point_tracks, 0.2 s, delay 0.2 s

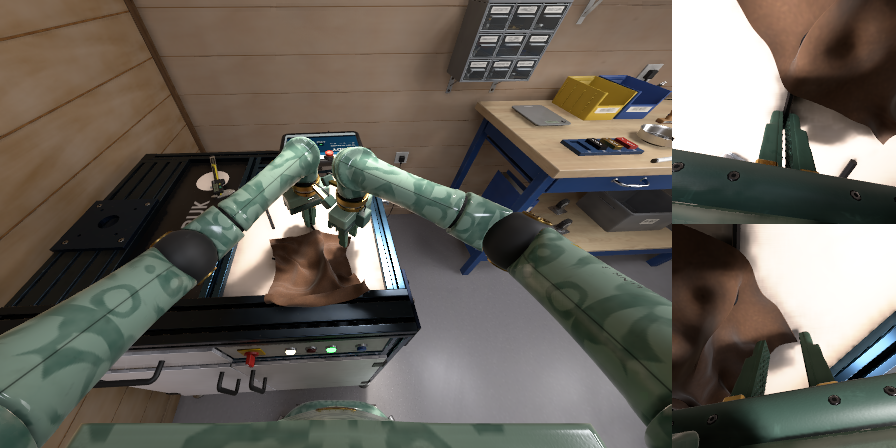R 32 34 580, -1 67 75, 60 -59 54, 34. L -75 -8 637, -1 66 75, -86 38 -34, 5. Base. Head 0 49. Camera 1388, 0 -66 -75
0: (350.3, 201.8, 0.491)
1: (341.2, 242.6, 0.566)
2: (353.0, 229.7, 0.595)
10: (304.9, 187.4, 0.547)
11: (304.7, 222.0, 0.633)
12: (312.7, 218.6, 0.642)
base: (0.000, 0.000, 0.000)
head: (0.000, 0.850)

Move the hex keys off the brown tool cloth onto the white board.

0: (349.5, 204.2, 0.508)
1: (340.4, 243.8, 0.582)
2: (351.9, 231.4, 0.611)
10: (304.8, 187.4, 0.547)
11: (305.3, 221.7, 0.634)
12: (312.1, 218.9, 0.641)
head: (0.002, 0.851)
